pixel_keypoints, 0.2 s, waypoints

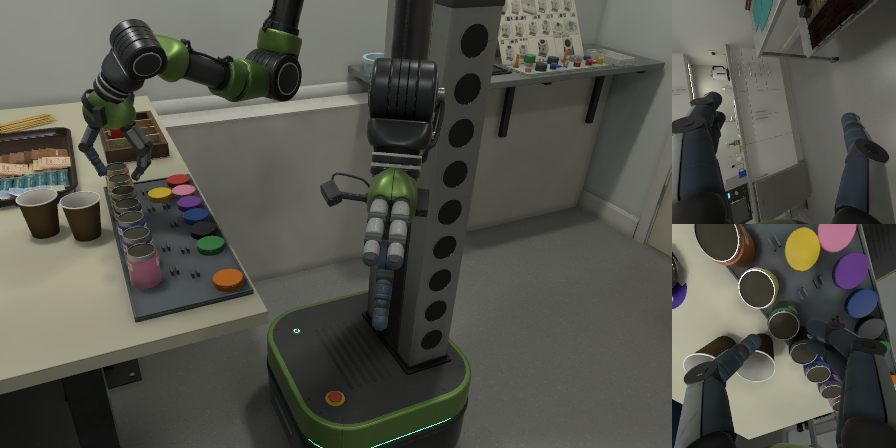R -407 -103 1060, -2 86 50, 100 5 -4, 51, tips 0 -35 145, 12 33 146, -12 33 146. L 49 68 598, -15 83 -54, 5 55 83, 126, tips 0 75 145, 12 -74 147, -12 -74 147. Base. Camera 1306, 3 -87 -50

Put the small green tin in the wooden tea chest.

R274332503265422503305424503t500501500i500500500m500500500 L555459500 B500500500
